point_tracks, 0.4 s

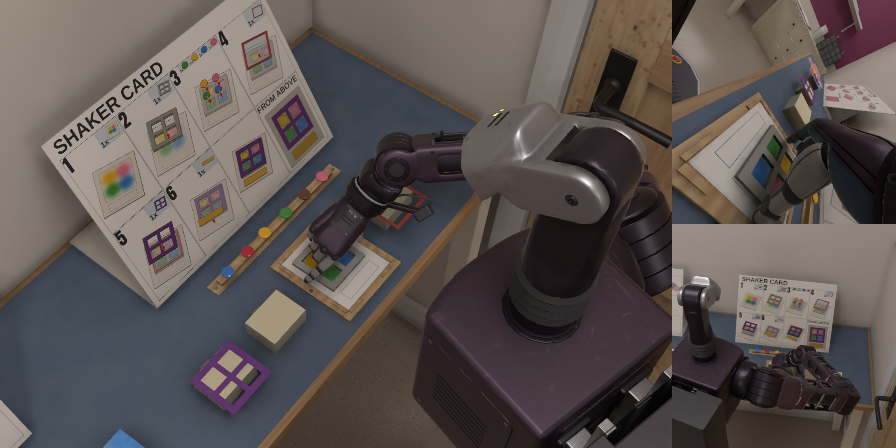R -10 50 1343, -26 39 88, -61 64 -47, 60, tips 12 -10 103, 13 89 104, 6 37 58, -9 34 51, -18 33 46. Base. Camera 1150, 0 -57 -82
0: (350.2, 225.1, 1.237)
1: (344.3, 238.5, 1.361)
2: (311.6, 273.4, 1.324)
3: (0.012, -0.010, 0.103)
4: (0.013, 0.089, 0.104)
5: (0.006, 0.037, 0.058)
6: (-0.009, 0.034, 0.051)
7: (-0.018, 0.033, 0.046)
base: (0.000, 0.000, 0.000)

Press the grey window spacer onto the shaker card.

0: (348.0, 219.3, 1.231)
1: (344.4, 235.4, 1.355)
2: (311.8, 270.1, 1.318)
4: (0.013, 0.088, 0.104)
5: (0.006, 0.037, 0.062)
6: (-0.008, 0.033, 0.053)
7: (-0.018, 0.033, 0.050)
